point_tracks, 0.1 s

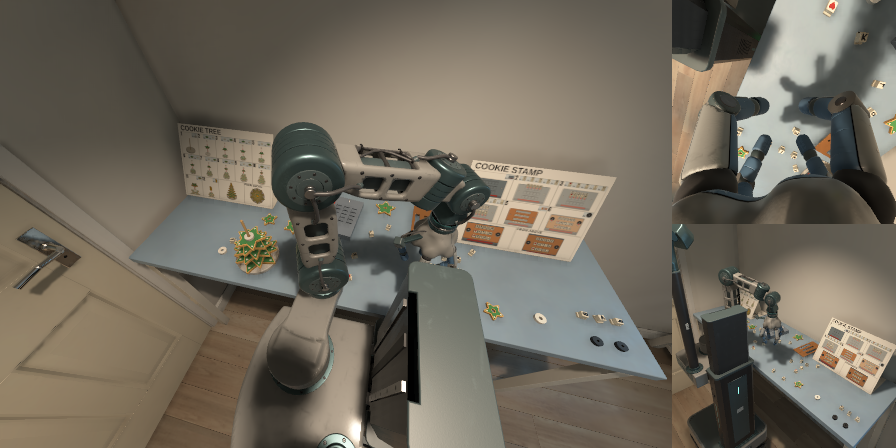R 230 103 612, 0 64 77, 46 -68 57, 59, tips 0 -39 158, 39 0 157, 0 39 157, -39 0 157. Base. Head -78 50. Camera 703, 0 -64 -77
0: (434.1, 234.4, 0.520)
1: (415.4, 272.6, 0.589)
2: (422.4, 250.0, 0.635)
3: (0.000, -0.039, 0.158)
4: (0.039, 0.000, 0.157)
5: (0.000, 0.039, 0.157)
6: (-0.039, 0.000, 0.157)
base: (0.000, 0.000, 0.000)
head: (-1.360, 0.872)

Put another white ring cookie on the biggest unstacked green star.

0: (434.4, 234.5, 0.520)
1: (415.6, 272.7, 0.589)
2: (422.6, 250.0, 0.635)
4: (0.040, 0.000, 0.157)
base: (-0.018, 0.000, 0.000)
